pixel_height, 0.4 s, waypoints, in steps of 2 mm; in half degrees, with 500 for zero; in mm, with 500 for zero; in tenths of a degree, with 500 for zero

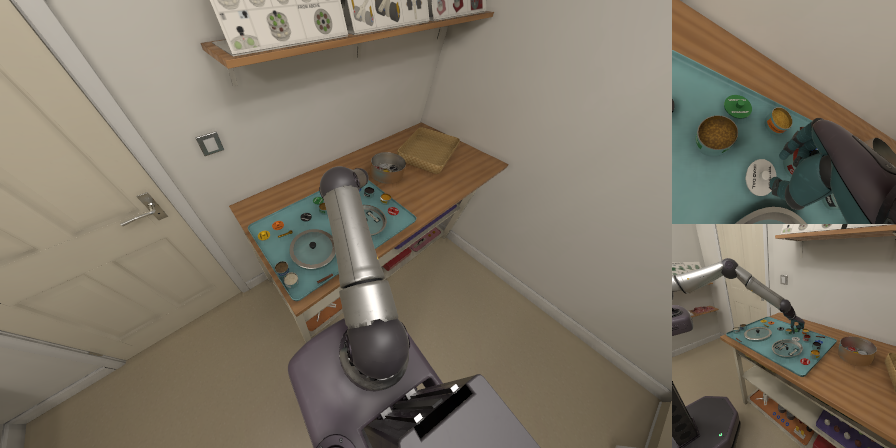R 37 773 811, 0 100 0, -35 0 94, 15, tips 14 26 124, 15 68 126, 6 44 75, -10 41 66, -21 39 59. Base. Camera 1705, 0 77 64, 100 0 0

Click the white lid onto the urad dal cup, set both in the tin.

R343198465500500500499t500500500i500500499m500500499r500500499l500500500
